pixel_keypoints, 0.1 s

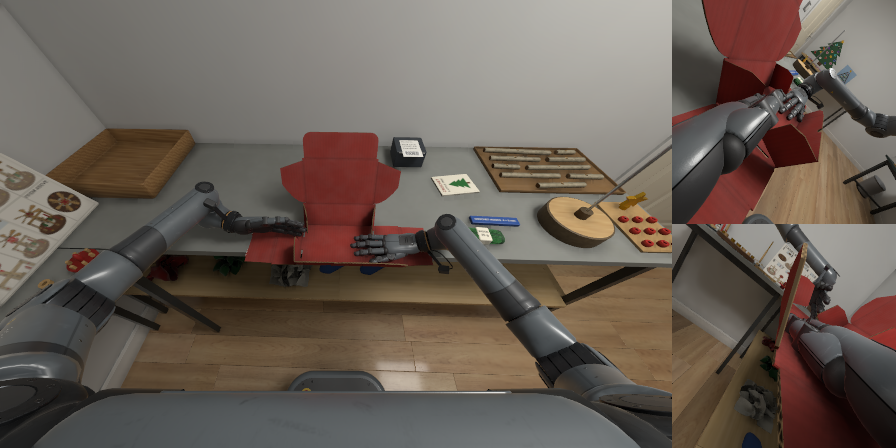R 140 118 725, -41 54 73, -91 -31 -28, 29, tips 58 103 74, 33 143 96, 6 153 101, -22 144 97. L -169 64 617, 57 75 -34, -79 37 -49, 28, tips 57 -103 74, 33 -143 96, 6 -152 102, -22 -145 97. Base. Head 0 52. Camera 1370, 0 -62 -78

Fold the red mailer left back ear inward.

R562529513547560508538556516t500500500i499492508m500486513r501495505 L403490485411547478431533486t500500500i500500500m500500500r500500500 B500500500 E500499
